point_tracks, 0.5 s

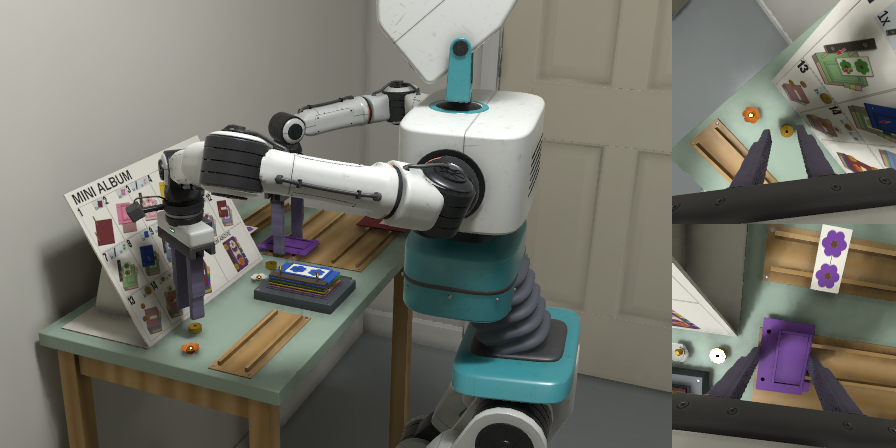R -106 38 1888, -1 93 37, 40 -33 86, 77. L -259 146 1512, 0 93 36, -59 -30 75, 41. Base. Camera 728, 0 -93 -36
0: (286.6, 189.2, 1.844)
1: (277.4, 248.1, 1.846)
2: (296.9, 232.8, 1.930)
10: (185.2, 243.1, 1.468)
11: (181.6, 299.0, 1.535)
12: (197.3, 311.7, 1.489)
base: (0.000, 0.000, 0.000)

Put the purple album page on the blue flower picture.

0: (287.0, 170.6, 1.819)
1: (278.0, 230.0, 1.823)
2: (296.9, 215.8, 1.903)
